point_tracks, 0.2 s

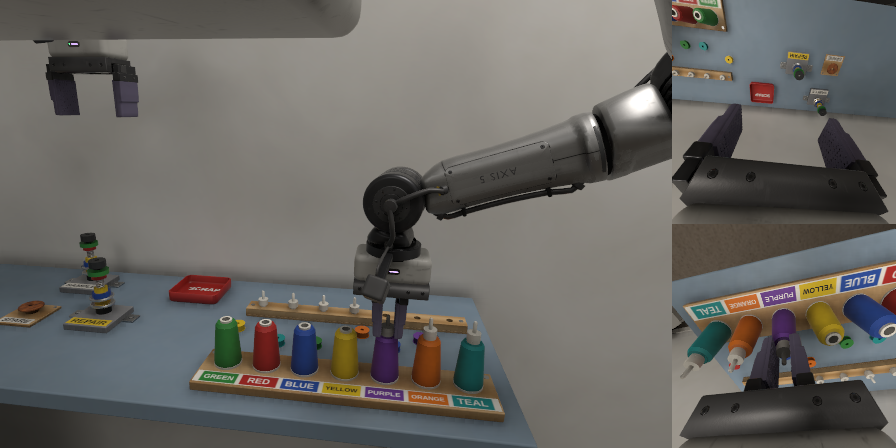R 70 134 561, -3 96 28, -99 -6 11, 17. L -365 -176 629, -2 96 27, -98 -8 19, 94. Base. Camera 378, 2 -96 -27
0: (392.9, 238.1, 0.527)
1: (400.6, 323.3, 0.559)
2: (373.3, 320.9, 0.563)
10: (84.3, 20.9, 0.597)
11: (63.4, 106.2, 0.640)
12: (128.5, 108.1, 0.619)
base: (0.000, 0.000, 0.000)

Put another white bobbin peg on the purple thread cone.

0: (392.4, 237.8, 0.528)
1: (406.3, 323.6, 0.558)
2: (367.9, 320.4, 0.564)
10: (84.2, 20.8, 0.597)
11: (63.3, 106.2, 0.640)
12: (128.4, 108.1, 0.619)
